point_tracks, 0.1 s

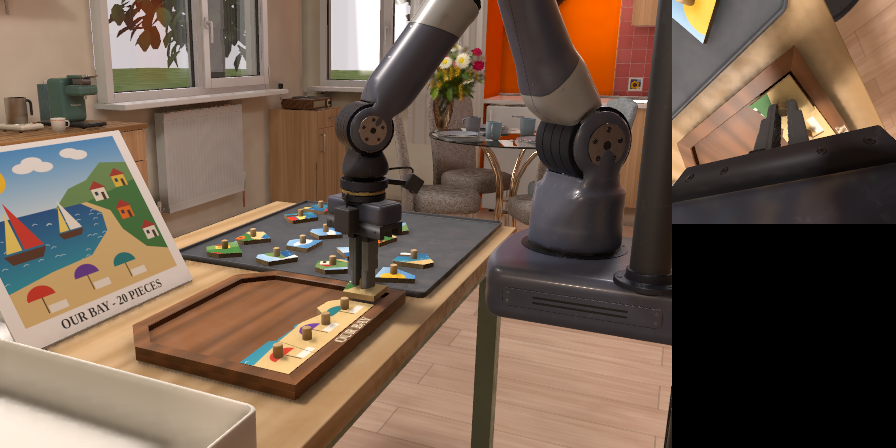R 41 81 1022, 0 97 25, 68 18 -71, 11. Base. Camera 376, 0 -97 -24
0: (362.7, 198.3, 0.992)
1: (355.0, 274.6, 1.033)
2: (369.7, 279.5, 1.011)
base: (0.000, 0.000, 0.000)

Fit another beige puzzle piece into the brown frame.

0: (363.4, 201.1, 0.992)
1: (357.8, 278.0, 1.029)
2: (367.3, 281.2, 1.015)
